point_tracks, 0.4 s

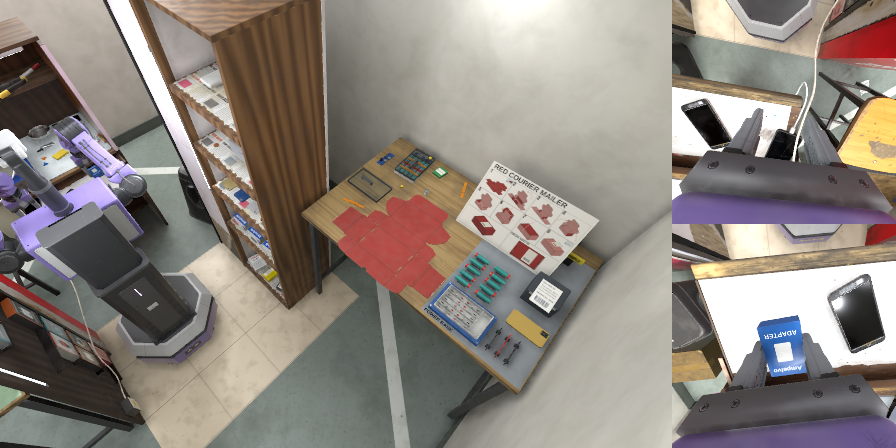R -1235 -270 1851, 1 57 82, -63 64 -44, 49. L -1373 -45 1643, 0 58 82, -71 58 -40, 57. Base. Camera 1442, 0 -58 -82
0: (80.3, 153.0, 1.753)
1: (100.1, 166.4, 1.867)
2: (87.6, 174.1, 1.836)
10: (13.5, 196.3, 1.545)
11: (23.9, 218.0, 1.627)
12: (41.5, 208.4, 1.658)
base: (0.000, 0.000, 0.000)

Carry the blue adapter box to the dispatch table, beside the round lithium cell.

0: (79.4, 160.0, 1.683)
1: (99.9, 173.9, 1.795)
2: (86.9, 181.2, 1.767)
10: (13.5, 196.4, 1.545)
11: (23.8, 218.0, 1.627)
12: (41.5, 208.5, 1.658)
